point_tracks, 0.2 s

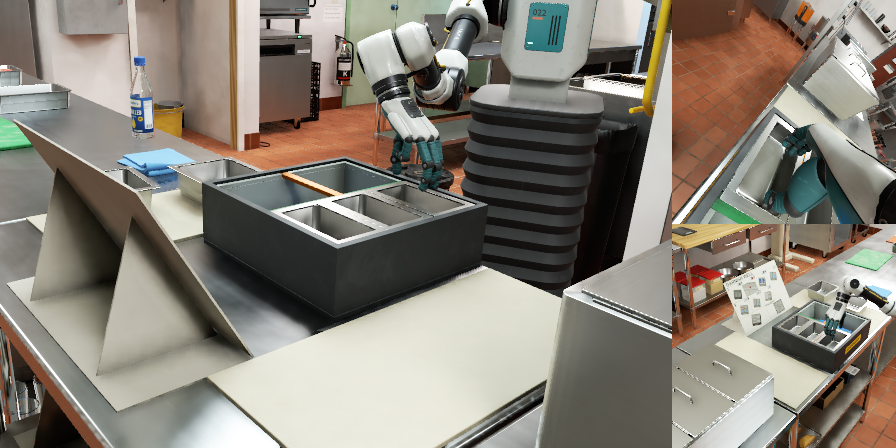R 139 -90 1225, -10 91 40, 67 36 -65, 66, tips 16 9 124, 21 95 125, 4 86 125, -13 95 121, -19 34 62. Base. Camera 1395, 4 -94 -35
0: (421.5, 109.2, 1.177)
1: (394.3, 166.3, 1.253)
2: (429.3, 181.2, 1.197)
3: (0.016, 0.009, 0.124)
4: (0.021, 0.095, 0.125)
5: (0.004, 0.086, 0.125)
6: (-0.013, 0.095, 0.121)
7: (-0.019, 0.034, 0.062)
base: (0.000, 0.000, 0.000)

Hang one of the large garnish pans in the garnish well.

0: (399.6, 104.3, 1.194)
1: (377.3, 160.2, 1.276)
2: (406.2, 175.5, 1.213)
4: (0.021, 0.094, 0.125)
6: (-0.013, 0.096, 0.122)
7: (-0.018, 0.033, 0.062)
